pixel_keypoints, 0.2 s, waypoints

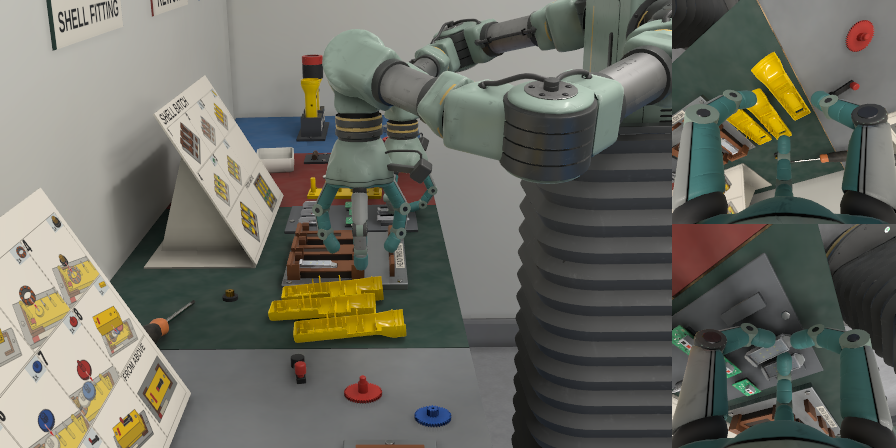R 130 -24 1698, 3 95 31, 50 26 -83, 20, tips 0 -19 133, 15 8 132, -16 10 133. L 34 31 1154, 3 95 30, -5 31 -95, 70, tips 0 43 147, 37 -21 146, -37 -21 146. Base. Camera 519, -3 -95 -31

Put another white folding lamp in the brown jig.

R564379497562467494568472501t500502498i498499499m502498499 L522402500524550502525519498t500500500i500500500m500500500 B500500500
